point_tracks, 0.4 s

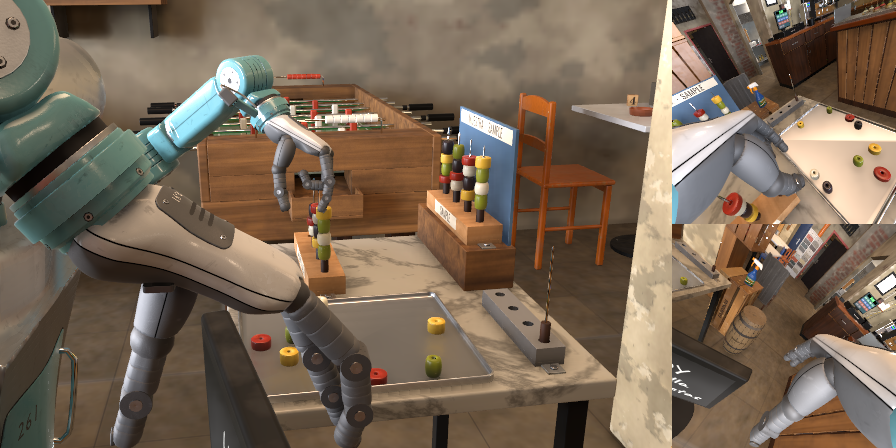R -54 107 371, 1 95 31, 100 -4 9, 96, tips 15 -12 123, 21 106 124, 4 106 125. L -48 -32 1020, -4 100 -6, -99 -3 13, 25, tips 15 -19 124, 15 -75 126, 6 -43 74. Base. Camera 447, -1 -95 -31
0: (223.2, 208.2, 0.334)
1: (127.8, 425.2, 0.366)
2: (341.8, 412.1, 0.376)
3: (0.015, -0.012, 0.123)
4: (0.021, 0.106, 0.124)
5: (0.004, 0.106, 0.125)
10: (306.4, 123.1, 1.028)
11: (288.5, 201.5, 1.023)
12: (317.9, 202.3, 1.017)
13: (0.015, -0.019, 0.124)
14: (0.015, -0.075, 0.126)
15: (0.006, -0.043, 0.074)
base: (0.000, 0.000, 0.000)

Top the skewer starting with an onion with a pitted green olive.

0: (223.3, 208.3, 0.333)
1: (128.0, 425.2, 0.366)
2: (342.0, 412.1, 0.376)
10: (304.7, 170.4, 0.966)
11: (283.2, 253.4, 0.964)
12: (313.9, 255.5, 0.955)
13: (0.016, -0.019, 0.124)
14: (0.015, -0.074, 0.126)
15: (0.006, -0.044, 0.074)
